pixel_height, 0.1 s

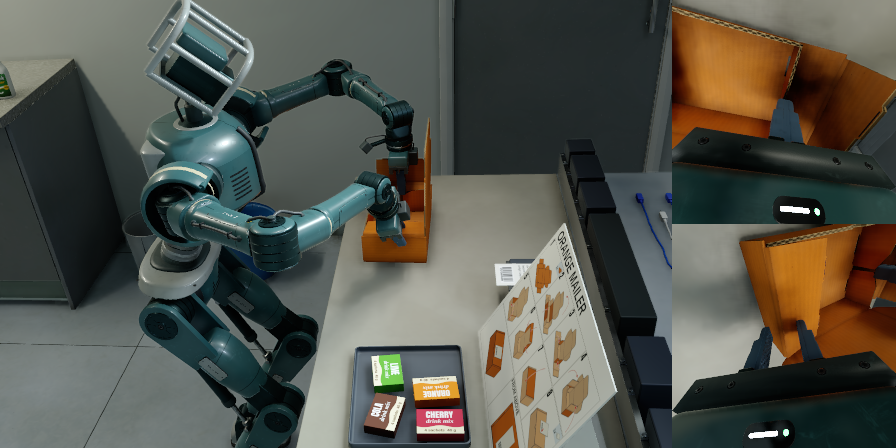R 68 920 1404, 27 86 44, 4 -47 88, 35. L 89 933 1631, 1 100 -1, 15 1 99, 0. Base. Camera 1001, -5 53 85, 100 9 0

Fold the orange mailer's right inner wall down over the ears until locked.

R400236068483504493501 L402192058500500501501 B500500500
